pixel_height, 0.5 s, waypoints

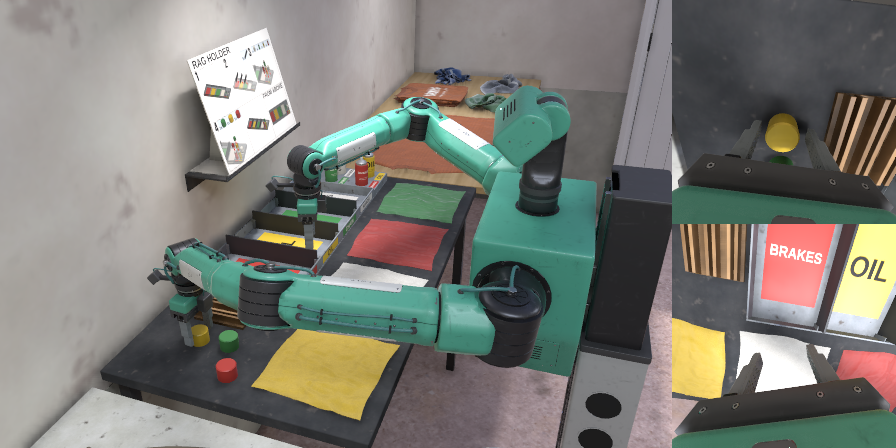R -91 767 1370, 0 100 0, 2 0 100, 64. L -355 897 1156, 0 100 0, 44 0 90, 64. Base. Camera 922, -1 47 88, 100 3 0

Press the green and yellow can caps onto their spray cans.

R308238154501500500500 L198333019499499500500 B500500500
